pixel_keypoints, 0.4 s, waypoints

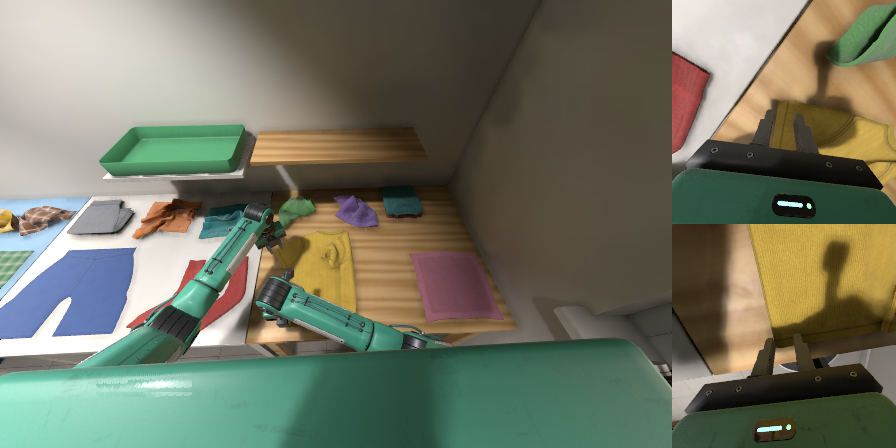R -144 307 724, 5 62 79, 100 -7 0, 28. L -239 97 889, 4 59 80, 84 -46 30, 30. Base. Head -3 52. Camera 791, 0 -62 -79

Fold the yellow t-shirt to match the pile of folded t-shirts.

R446625522 L433514517 B500500500
